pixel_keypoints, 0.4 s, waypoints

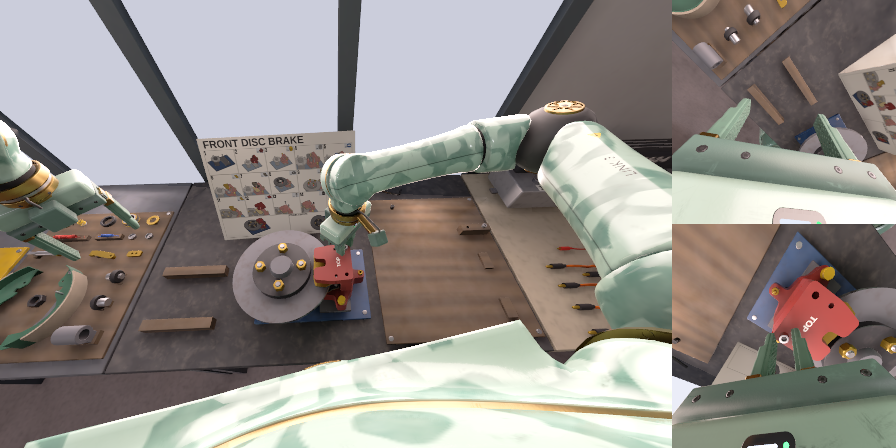R 21 52 530, 0 60 80, -63 62 -47, 22. L -439 25 422, 0 59 81, 72 -56 41, 89. Base. Head -12 54. Camera 602, 0 -59 -81

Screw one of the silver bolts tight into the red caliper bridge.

R510483499508525493507536507 L199452500
